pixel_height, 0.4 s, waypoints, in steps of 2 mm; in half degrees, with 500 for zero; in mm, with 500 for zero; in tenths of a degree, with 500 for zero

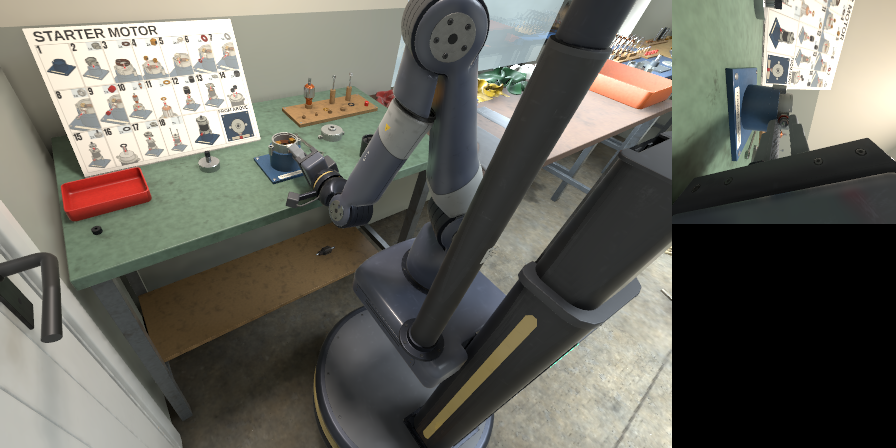R -54 435 691, -55 0 83, -33 -91 -23, 16. Base. Camera 1353, 6 69 72, 100 -9 0

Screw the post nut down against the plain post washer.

R295152459558500414500
